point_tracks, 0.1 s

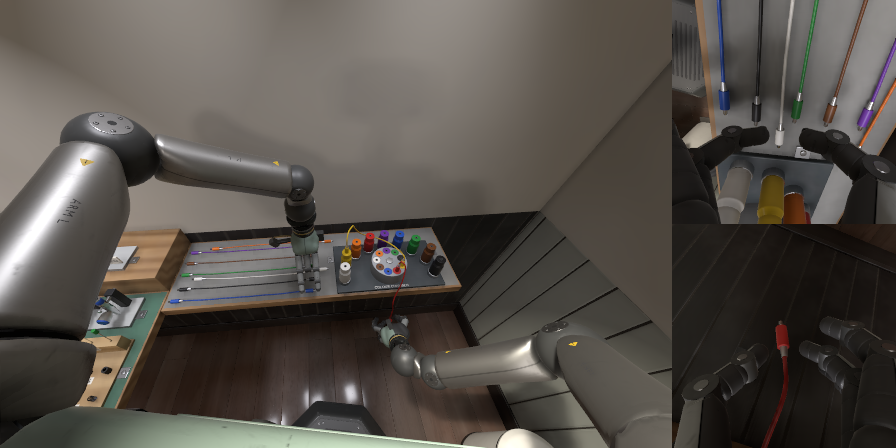R 201 362 856, 6 -3 100, -89 46 7, 29, tips 0 -24 145, 23 41 147, 0 22 147, -23 41 147. L -88 118 724, 0 69 72, -15 -72 68, 25, tips 0 22 129, 23 -103 129, 0 -20 131, -23 -102 129. Base. Camera 1513, 0 -69 -72
0: (395.5, 337.0, 0.736)
1: (394.8, 317.2, 0.854)
2: (383.0, 322.8, 0.858)
3: (0.000, -0.024, 0.145)
4: (0.023, 0.041, 0.147)
5: (0.000, 0.022, 0.147)
6: (-0.023, 0.041, 0.147)
10: (303.5, 235.5, 0.637)
11: (306.7, 254.4, 0.739)
12: (307.6, 266.2, 0.708)
13: (0.000, 0.022, 0.129)
14: (0.023, -0.103, 0.129)
15: (0.000, -0.020, 0.131)
16: (-0.023, -0.102, 0.129)
base: (0.000, 0.000, 0.000)

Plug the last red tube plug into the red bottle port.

0: (395.5, 336.9, 0.736)
1: (393.0, 318.0, 0.855)
2: (384.9, 321.9, 0.857)
3: (0.000, -0.014, 0.146)
5: (0.000, 0.015, 0.147)
10: (303.5, 235.4, 0.637)
11: (306.8, 254.4, 0.739)
12: (307.7, 266.2, 0.708)
13: (0.000, 0.023, 0.129)
16: (-0.023, -0.102, 0.130)
